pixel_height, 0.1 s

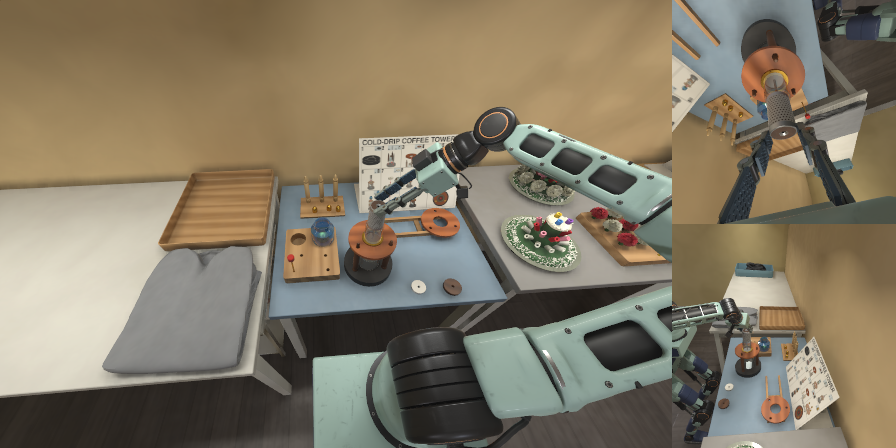R 123 445 449, -63 77 10, -14 1 -99, 43. Base. Camera 762, 0 76 64, 100 0 0

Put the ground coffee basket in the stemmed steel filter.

R381208293500500500493 B500500500
